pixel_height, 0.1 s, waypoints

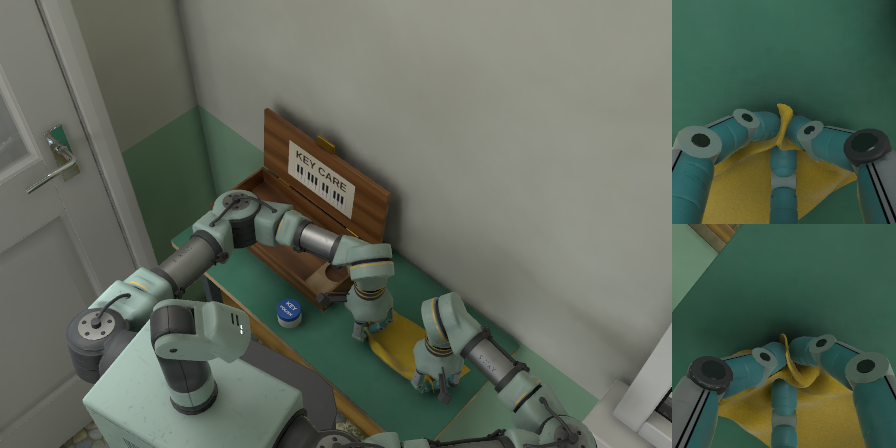R 182 1354 680, 0 100 -1, -88 0 48, 10, tips 0 -5 147, 11 6 147, -19 11 143. L 55 1352 803, 0 100 1, -53 -1 85, 5, tips 0 9 147, 11 -4 146, -9 -5 146. Base. Camera 1369, -1 78 62, 100 1 0

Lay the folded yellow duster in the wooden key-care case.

R432381013501500500495t500515492i481489488m508495497 L367328012500500500495t500485493i482508489m514508491 B500500500
